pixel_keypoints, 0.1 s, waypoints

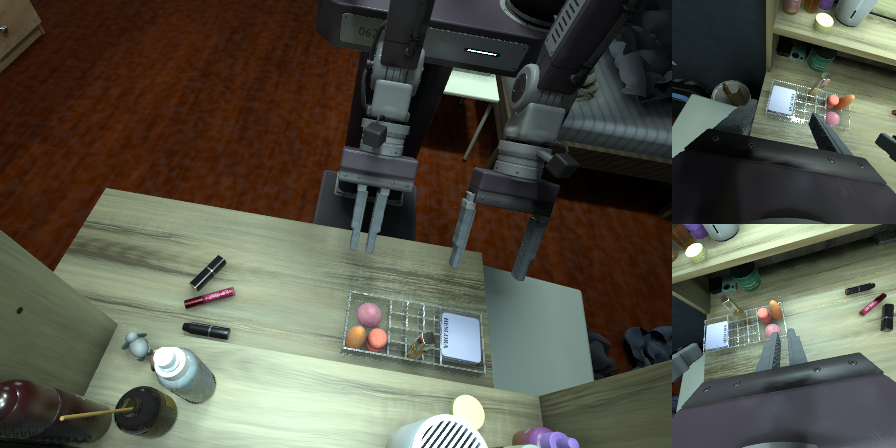R 42 30 593, -16 94 29, -99 -17 0, 14. L 239 65 582, -17 94 28, -98 -18 0, 90. Camera 652, 10 -54 -83

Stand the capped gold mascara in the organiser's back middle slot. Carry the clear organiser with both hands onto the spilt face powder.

R540414497536527498515522498 L673446496615549496685566496
